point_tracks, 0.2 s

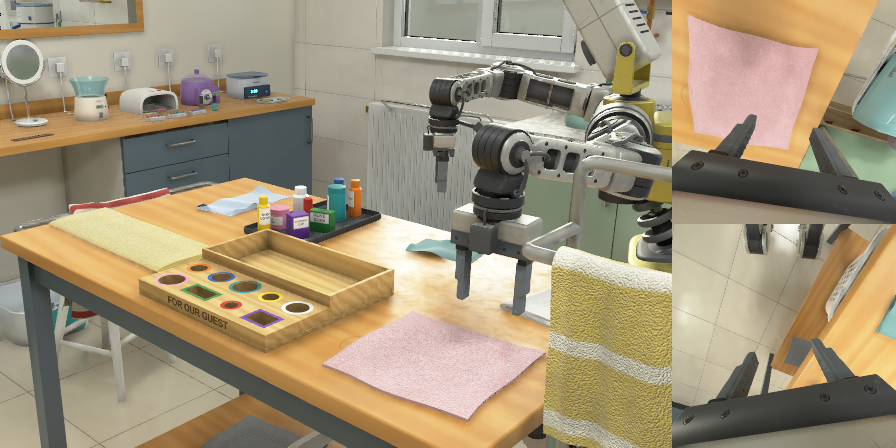R 244 -97 1834, -1 95 30, -6 30 -95, 75. L 213 101 1087, -1 95 31, 79 20 -59, 74. Base. Camera 553, 1 -95 -31
0: (442.3, 130.3, 1.798)
1: (438.3, 176.2, 1.879)
2: (441.0, 186.6, 1.789)
10: (496.0, 213.3, 1.050)
11: (521.1, 305.2, 1.059)
12: (459.5, 287.8, 1.114)
base: (0.000, 0.000, 0.000)

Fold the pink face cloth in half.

0: (442.5, 130.0, 1.801)
1: (438.6, 175.9, 1.883)
2: (441.0, 186.1, 1.792)
10: (504.0, 214.8, 1.044)
11: (529.4, 307.0, 1.054)
12: (466.6, 289.7, 1.108)
base: (0.000, 0.000, -0.018)
